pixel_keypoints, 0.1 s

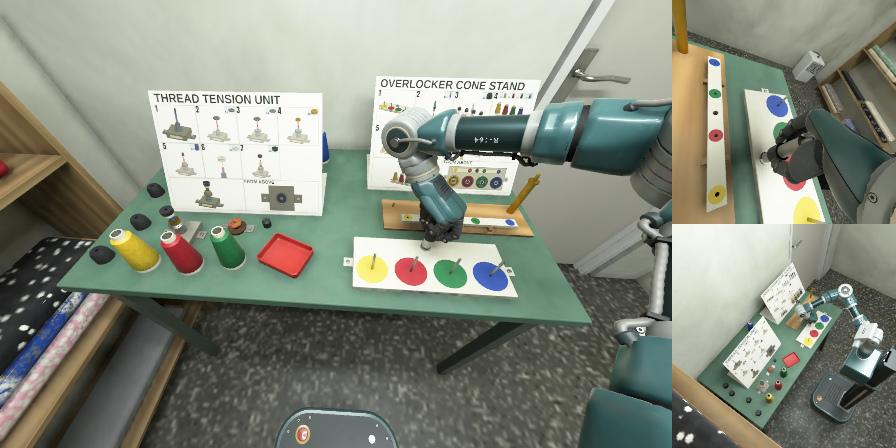R 215 12 532, 1 65 76, 74 50 -44, 20, tips 16 28 124, 24 63 125, 6 64 125, -10 41 57, -22 41 51. Base. Head 3 49. Camera 494, 0 -65 -76

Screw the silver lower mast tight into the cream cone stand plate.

R615445500593501498600514502t498513496i499495498m500495498r500501499l500500500 B500500500
